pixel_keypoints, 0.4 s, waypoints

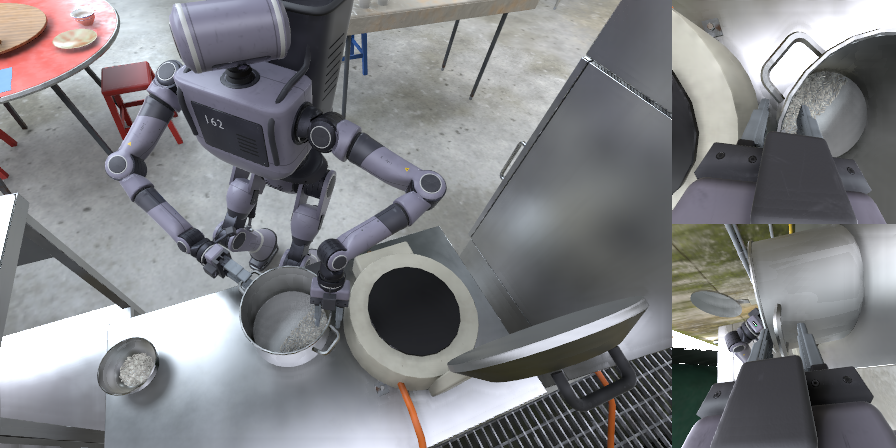R -247 154 920, 83 51 -23, -10 54 83, 38. L -21 253 877, -7 87 48, -100 -9 2, 42. Camera 974, 3 -58 -82

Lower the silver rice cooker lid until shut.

R371541506401567507404580507 L495571457480625461505629461
